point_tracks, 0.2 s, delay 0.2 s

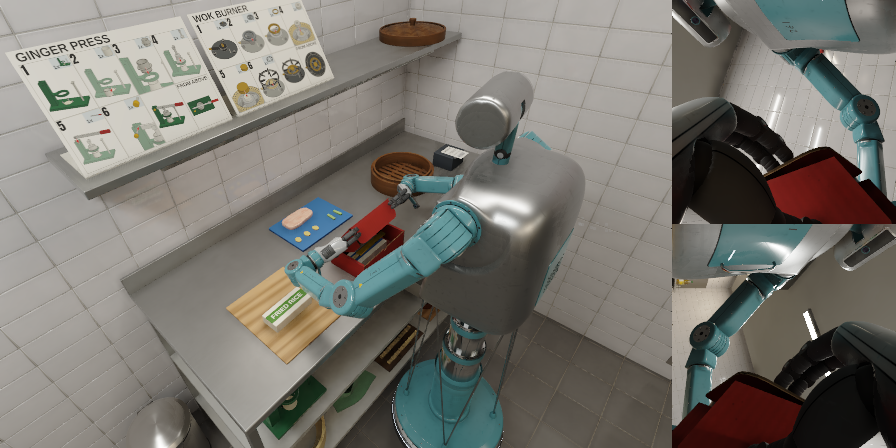R 202 -62 1435, -74 61 -29, 19 -23 -95, 52, tips 14 13 124, 21 78 125, 4 82 125. L 51 50 1308, 53 -34 78, -59 52 62, 54, tips 16 -12 125, 21 -81 125, 4 -81 126. Base. Camera 1027, -6 -78 -62
0: (410.4, 187.9, 1.470)
1: (385.6, 208.9, 1.470)
2: (391.9, 203.8, 1.401)
3: (0.014, 0.013, 0.124)
4: (0.021, 0.078, 0.125)
5: (0.004, 0.082, 0.125)
10: (331.0, 251.3, 1.215)
11: (343.4, 242.7, 1.331)
12: (356.6, 232.0, 1.285)
13: (0.016, -0.012, 0.125)
14: (0.021, -0.081, 0.125)
15: (0.004, -0.081, 0.126)
base: (0.000, 0.000, 0.000)

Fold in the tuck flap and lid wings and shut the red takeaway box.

0: (410.8, 187.3, 1.462)
1: (385.1, 208.1, 1.470)
2: (391.5, 204.2, 1.397)
3: (0.015, 0.011, 0.124)
4: (0.021, 0.082, 0.125)
10: (332.6, 250.0, 1.212)
11: (343.1, 241.7, 1.330)
12: (357.1, 231.9, 1.288)
13: (0.015, -0.015, 0.124)
14: (0.021, -0.084, 0.125)
15: (0.004, -0.079, 0.125)
